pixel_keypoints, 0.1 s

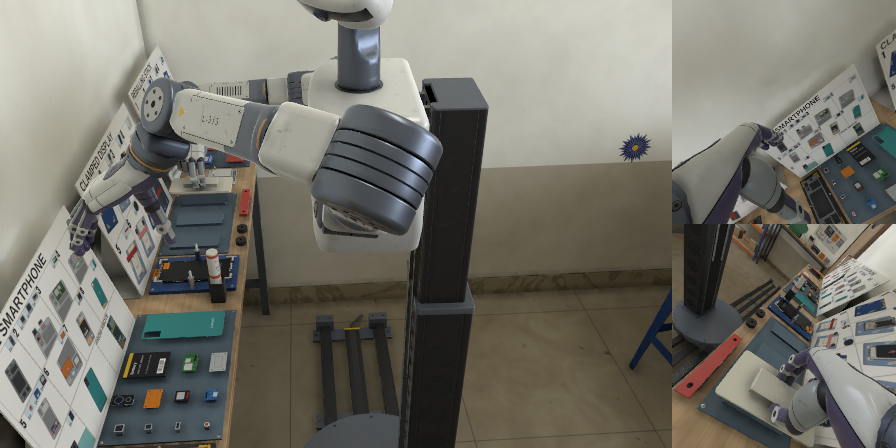R -363 -119 1699, 1 84 55, 6 55 -84, 31, tips 15 24 124, 24 70 125, 7 70 124, -9 40 61, -20 39 54. L -294 19 895, 2 84 55, 100 -3 1, 96, tips 15 12 123, 21 -106 124, 4 -106 125, -13 -107 122, -28 -104 102. Base. Camera 902, -2 -84 -55

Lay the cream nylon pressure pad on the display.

R357372471364431468362441474t501519495i499490498m500491497r499501497l500500499 L275407500 B500500500
